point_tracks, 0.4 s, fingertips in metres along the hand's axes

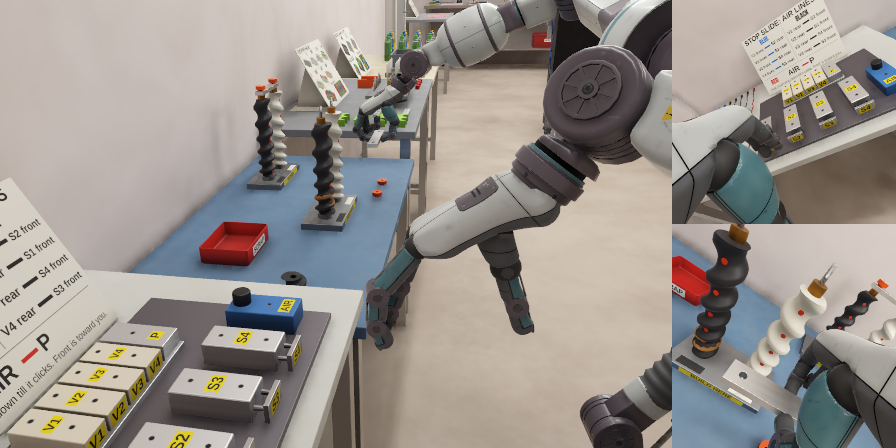R 120 -244 1720, 5 92 39, -98 -4 22, 11, tips 25 35 133, 27 78 135, 9 56 79. L 120 101 595, 4 92 40, 100 -3 -2, 119, tips 22 14 152, 30 -130 154, 6 -130 154. Base. Camera 664, -4 -92 -40
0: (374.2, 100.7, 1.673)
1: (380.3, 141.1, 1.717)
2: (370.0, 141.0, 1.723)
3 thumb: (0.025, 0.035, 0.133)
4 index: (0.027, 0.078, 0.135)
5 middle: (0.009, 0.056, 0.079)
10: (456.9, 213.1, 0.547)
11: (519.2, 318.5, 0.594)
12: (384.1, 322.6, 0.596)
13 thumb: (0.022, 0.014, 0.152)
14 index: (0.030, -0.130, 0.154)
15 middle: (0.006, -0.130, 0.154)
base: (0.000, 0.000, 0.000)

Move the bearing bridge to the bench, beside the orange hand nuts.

0: (376.3, 115.0, 1.746)
1: (380.3, 153.2, 1.792)
2: (373.9, 153.2, 1.796)
3 thumb: (0.025, 0.045, 0.130)
4 index: (0.028, 0.068, 0.131)
5 middle: (0.009, 0.055, 0.080)
10: (456.8, 213.2, 0.547)
11: (519.2, 318.6, 0.593)
12: (384.1, 322.7, 0.596)
